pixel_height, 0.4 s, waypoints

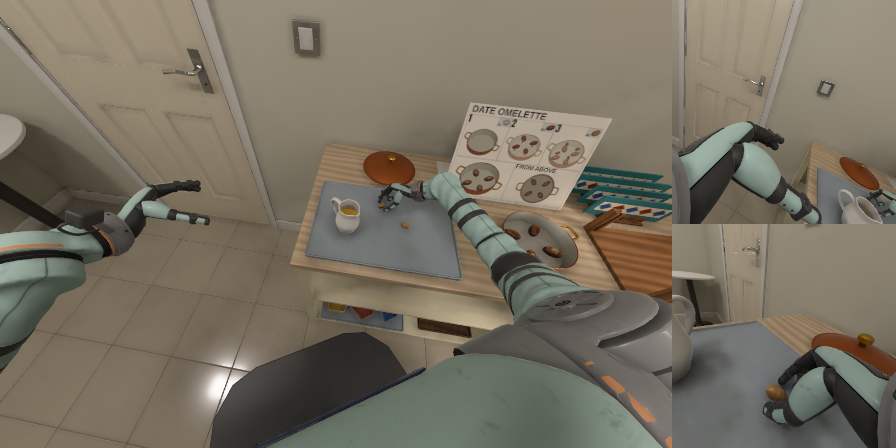R 183 583 503, -53 82 -21, -36 0 93, 16, tips 13 19 104, 13 59 105, 5 37 62. L -240 318 270, 79 45 42, 48 -3 -87, 81, tips 13 10 103, 18 -89 104, 3 -89 105. Base. Camera 604, 3 81 58, 100 -3 0

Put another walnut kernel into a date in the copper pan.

R382203021500500500491t500507500i500493500m500500500 L198201286500500500500 B500500500
